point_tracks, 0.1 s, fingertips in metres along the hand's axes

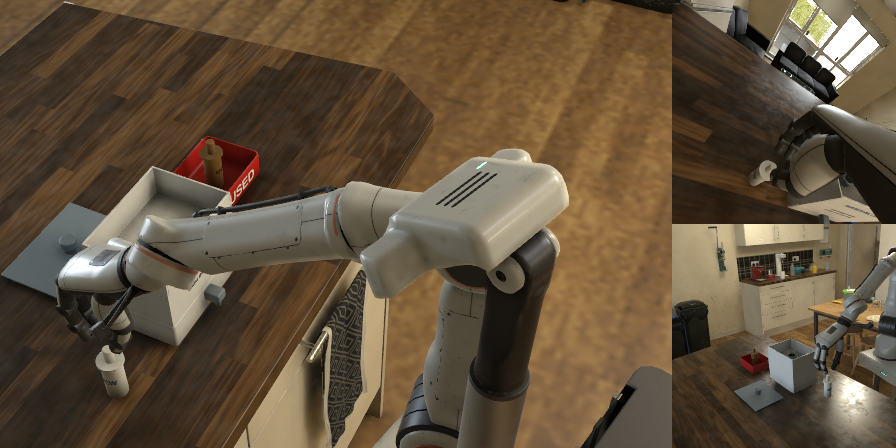R -339 160 1429, -5 68 74, -82 -45 36, 28, tips 21 42 177, 34 91 178, 9 91 178, -14 57 94, -30 55 84. Base. Camera 1279, 0 -70 -71
0: (91.1, 281.0, 1.341)
1: (114.3, 341.1, 1.421)
2: (90.4, 325.1, 1.438)
3 thumb: (0.021, 0.042, 0.177)
4 index: (0.034, 0.091, 0.178)
5 middle: (0.009, 0.091, 0.178)
6 ring: (-0.014, 0.057, 0.094)
7 little: (-0.030, 0.055, 0.084)
base: (0.000, 0.000, 0.000)

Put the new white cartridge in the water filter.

0: (93.8, 289.9, 1.356)
1: (115.0, 347.9, 1.437)
2: (94.4, 334.0, 1.452)
3 thumb: (0.021, 0.044, 0.177)
4 index: (0.034, 0.090, 0.178)
5 middle: (0.009, 0.090, 0.178)
6 ring: (-0.015, 0.057, 0.094)
7 little: (-0.030, 0.056, 0.084)
